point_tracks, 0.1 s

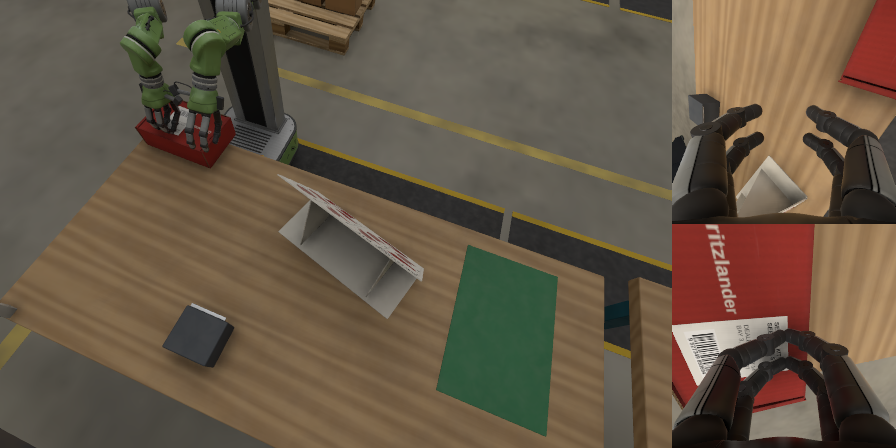R -552 -318 1048, -13 62 78, -37 70 -61, 0, tips 18 -4 144, 18 6 147, -18 7 147, -18 -3 145. L -374 -234 907, -24 80 56, 7 -56 83, 48, tips 19 32 147, 18 -32 147, -18 -32 147, -18 32 147. Base. Camera 1716, 4 -45 -89
0: (155.5, 92.0, 0.955)
1: (169.0, 124.7, 1.055)
2: (164.8, 127.8, 1.042)
3: (0.018, -0.004, 0.144)
4: (0.018, 0.006, 0.147)
5: (-0.018, 0.007, 0.147)
6: (-0.018, -0.003, 0.145)
10: (203.8, 97.6, 0.840)
11: (208.3, 136.5, 0.935)
12: (198.3, 144.8, 0.879)
13: (0.019, 0.032, 0.147)
14: (0.018, -0.032, 0.147)
15: (-0.018, -0.032, 0.147)
16: (-0.018, 0.032, 0.147)
base: (0.000, 0.000, 0.000)

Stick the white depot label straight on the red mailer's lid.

0: (153.0, 87.0, 0.939)
1: (166.9, 120.4, 1.039)
2: (162.6, 123.5, 1.027)
3: (0.018, 0.003, 0.141)
4: (0.018, -0.013, 0.137)
5: (-0.018, -0.011, 0.137)
6: (-0.018, 0.010, 0.137)
10: (203.9, 97.9, 0.840)
11: (208.3, 136.7, 0.935)
12: (198.4, 145.0, 0.879)
